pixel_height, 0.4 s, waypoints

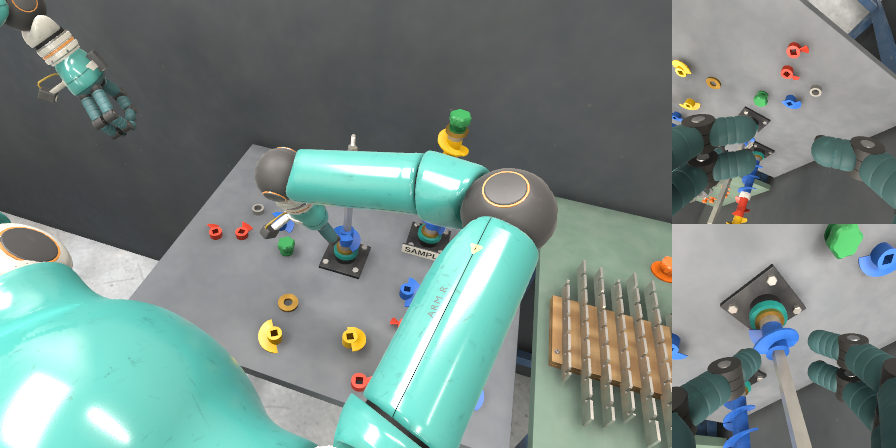R -11 608 577, 22 88 43, -64 -20 74, 31, tips 0 -24 145, 12 24 147, -12 24 146. L -356 484 697, 49 87 -6, -19 18 97, 32, tips 0 25 130, 12 -24 131, -12 -24 130. Base. Camera 763, 2 72 69, 100 -3 0

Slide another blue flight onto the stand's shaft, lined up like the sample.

R349242151503526494499t500500500i500500500m500500500 L131126279500499500501t500500500i500500501m500501500 B500500500
